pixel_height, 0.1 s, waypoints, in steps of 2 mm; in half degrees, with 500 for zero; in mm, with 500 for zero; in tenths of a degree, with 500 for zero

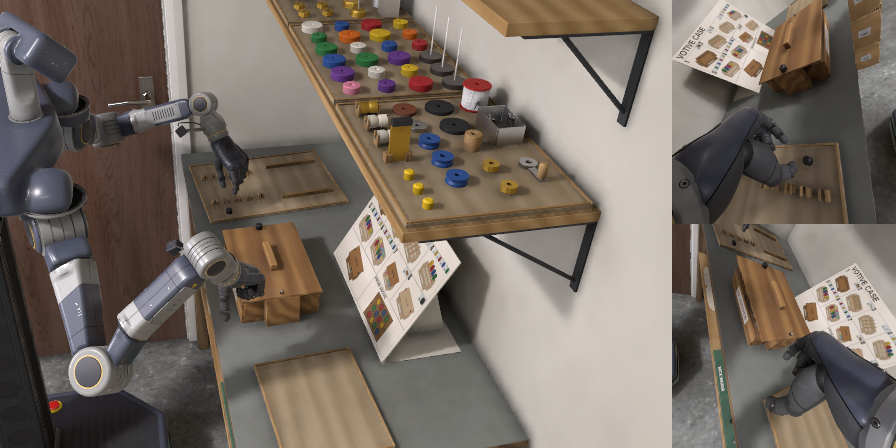R -152 1053 1235, 0 100 0, 47 0 88, 42, tips 15 8 124, 15 86 126, 7 43 74, -10 40 66, -21 39 60. L -238 1111 1801, 0 100 0, -73 0 68, 18, tips 15 -24 124, 15 -70 126, 6 -44 74, -10 -40 66, -21 -39 59. Base. Camera 2026, 3 56 83, 100 -5 0

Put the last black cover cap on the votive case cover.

R237304486500500500499t500500500i500500500m500500500r500500499l500500500 L228201432500501500499t500500500i499500500m500500499l500500499 B500501500
